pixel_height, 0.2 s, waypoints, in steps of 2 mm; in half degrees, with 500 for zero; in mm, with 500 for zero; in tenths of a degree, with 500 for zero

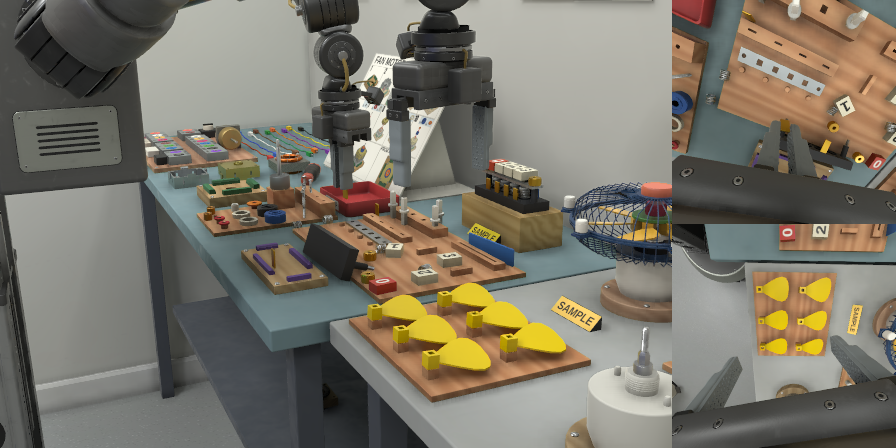R 115 201 901, 0 100 0, 81 0 58, 110. L 1 310 1307, 1 100 0, 53 0 -85, 11. Base. Camera 1274, -1 28 96, 100 3 0

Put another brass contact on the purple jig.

R442166537 L288194482500514501489 B500500500
